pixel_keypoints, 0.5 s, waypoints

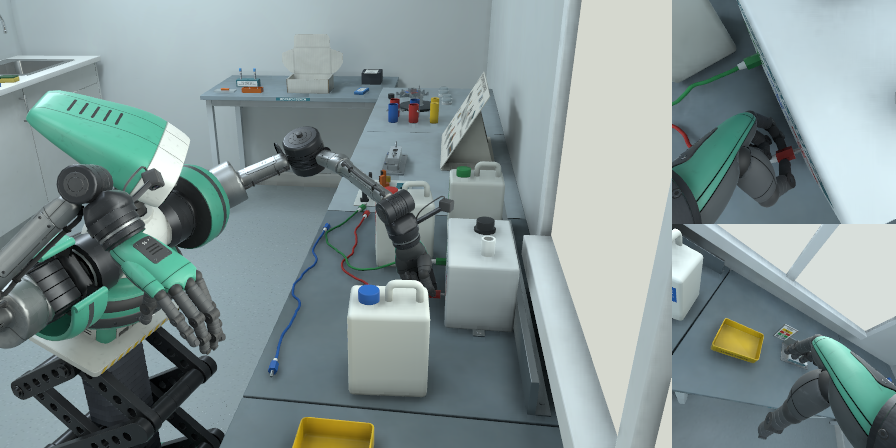R -210 137 846, 2 91 41, 91 15 -39, 96, tips 15 -12 123, 21 106 124, 4 106 125, -13 107 122, -28 104 102. L 208 161 1341, 28 93 -23, -18 -18 -97, 3, tips 17 -34 106, 21 -59 107, 6 -45 63, -10 -43 56, -22 -42 51. Base. Camera 1600, -2 -91 -41

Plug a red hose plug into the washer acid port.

R333532500 L581533498598611501598612496t503477485i502522485m500500500r500500500l501501501 B500500500
